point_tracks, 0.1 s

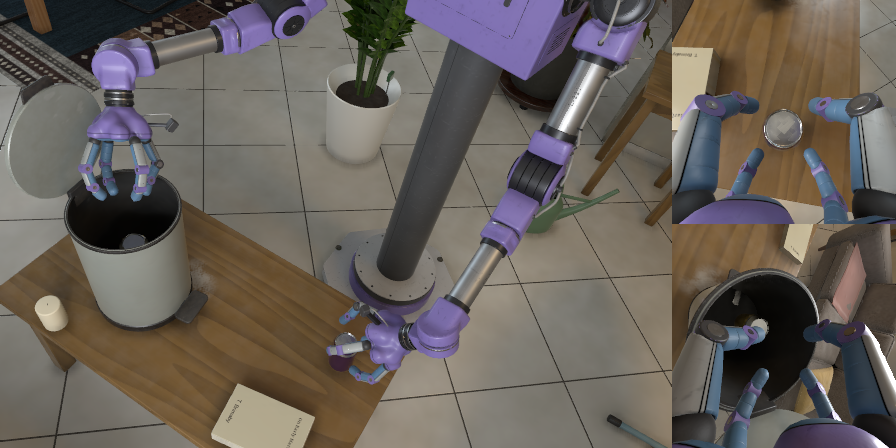R -467 -75 1155, -3 98 21, -66 14 -74, 80, tips 0 -50 179, 51 0 179, 0 49 179, -48 0 178. L 35 298 1296, -68 25 69, -20 -97 16, 100, tips 0 60 179, 60 0 179, 0 -60 179, -60 0 179. Camera 1279, 14 -64 -76
0: (120.1, 133.9, 1.131)
1: (144.1, 187.1, 1.192)
2: (100.6, 191.1, 1.118)
3: (0.000, -0.050, 0.179)
4: (0.051, 0.000, 0.179)
5: (0.000, 0.049, 0.179)
6: (-0.048, 0.000, 0.178)
10: (385.5, 338.9, 1.213)
11: (344.5, 319.3, 1.305)
12: (354.2, 368.2, 1.287)
13: (0.000, 0.060, 0.179)
14: (0.060, 0.000, 0.179)
15: (0.000, -0.060, 0.179)
16: (-0.060, 0.000, 0.179)

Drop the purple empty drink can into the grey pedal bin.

0: (120.0, 133.9, 1.131)
1: (146.2, 186.9, 1.196)
2: (98.1, 191.4, 1.114)
3: (0.000, -0.056, 0.179)
4: (0.055, 0.000, 0.179)
5: (0.000, 0.055, 0.179)
6: (-0.056, 0.000, 0.179)
10: (380.8, 338.6, 1.228)
11: (340.6, 324.0, 1.320)
12: (351.8, 368.5, 1.299)
13: (0.000, 0.055, 0.179)
14: (0.055, 0.000, 0.179)
15: (0.000, -0.056, 0.179)
16: (-0.055, 0.000, 0.179)
